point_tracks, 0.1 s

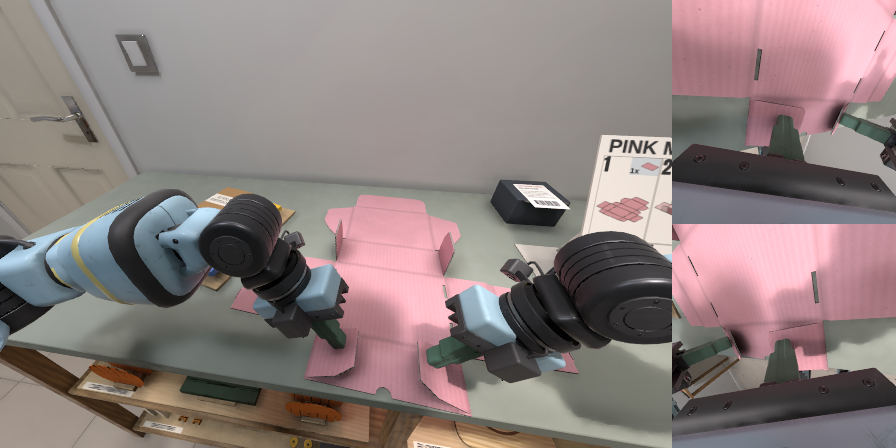R 140 182 333, -49 63 61, 85 51 16, 0. L 1 168 356, 48 76 44, 85 -29 -43, 0. Base. Camera 380, 0 -80 -60
0: (519.8, 322.5, 0.260)
1: (431.1, 352.6, 0.331)
2: (442.5, 358.7, 0.334)
10: (289.5, 284.7, 0.303)
11: (341.6, 336.5, 0.352)
12: (330.0, 337.7, 0.361)
base: (0.000, 0.000, 0.000)

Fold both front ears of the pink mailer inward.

0: (511.4, 327.5, 0.267)
1: (426.1, 355.6, 0.339)
2: (437.4, 361.6, 0.342)
10: (294.0, 291.1, 0.309)
11: (344.8, 341.0, 0.358)
12: (333.3, 342.1, 0.367)
